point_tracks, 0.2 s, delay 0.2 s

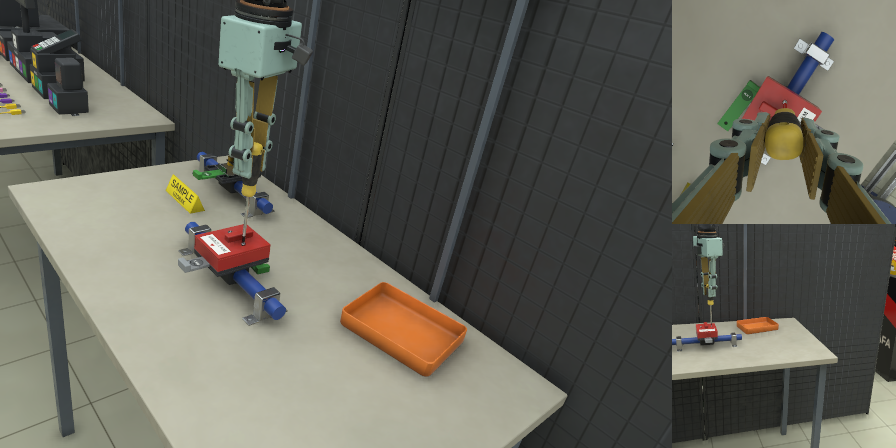R -153 -115 970, -16 87 47, -43 36 -83, 32. Base. Camera 651, 16 -87 -47
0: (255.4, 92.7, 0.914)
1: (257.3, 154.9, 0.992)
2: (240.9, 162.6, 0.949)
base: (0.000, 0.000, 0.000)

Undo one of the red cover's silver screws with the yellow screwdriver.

0: (256.4, 92.5, 0.914)
1: (255.8, 158.3, 0.975)
2: (245.1, 158.6, 0.966)
